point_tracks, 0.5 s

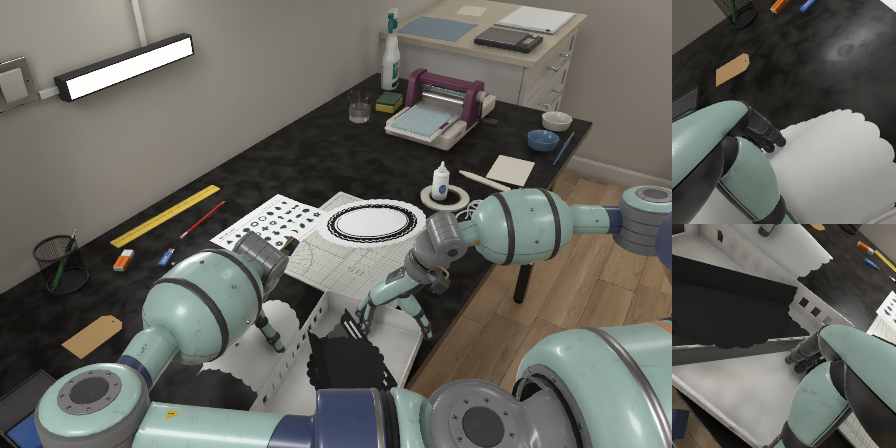R 107 196 994, 18 86 48, -95 1 32, 96, tips 15 -11 123, 21 106 124, 4 104 126, -13 107 122. L -149 201 933, 23 83 50, 90 1 -45, 96, tips 15 15 122, 21 -97 127, 4 -99 125, -12 -98 122. Camera 773, -1 -81 -59
0: (385.7, 277.6, 0.937)
1: (426.7, 333.3, 0.976)
2: (363.5, 330.1, 1.013)
3: (0.015, -0.011, 0.123)
4: (0.021, 0.106, 0.124)
5: (0.004, 0.104, 0.126)
6: (-0.013, 0.107, 0.122)
10: (222.8, 286.7, 0.873)
11: (275.7, 345.7, 0.907)
12: (219.1, 338.1, 0.959)
13: (0.015, 0.015, 0.122)
14: (0.021, -0.097, 0.127)
15: (0.004, -0.099, 0.125)
16: (-0.012, -0.098, 0.122)

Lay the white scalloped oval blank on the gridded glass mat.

0: (384.0, 281.1, 0.944)
1: (427.1, 335.8, 0.980)
2: (364.6, 334.2, 1.020)
3: (0.015, -0.007, 0.123)
5: (0.003, 0.109, 0.126)
10: (230.1, 285.7, 0.867)
11: (271.3, 344.8, 0.912)
12: (229.6, 337.3, 0.946)
13: (0.015, -0.004, 0.124)
14: (0.021, -0.080, 0.125)
15: (0.004, -0.078, 0.125)
16: (-0.012, -0.077, 0.122)
